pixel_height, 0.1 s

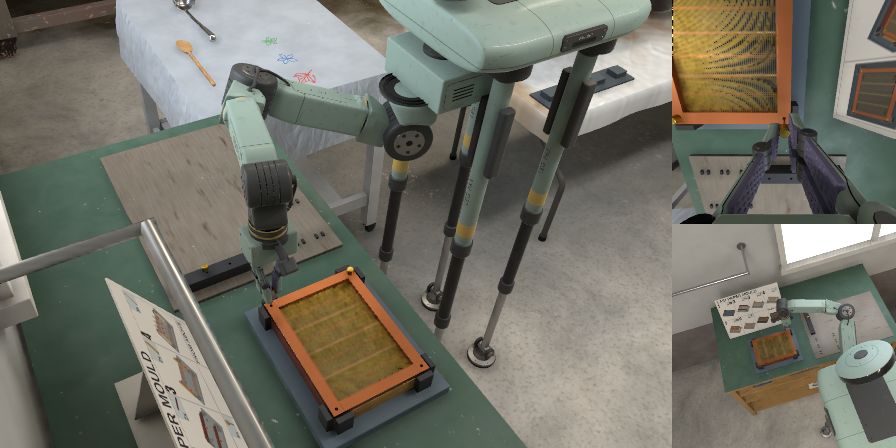R -82 871 723, -1 100 1, -86 0 -50, 11. Base. Camera 990, 3 70 71, 100 -4 0

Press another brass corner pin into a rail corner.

R270288112500500500489 B500500500
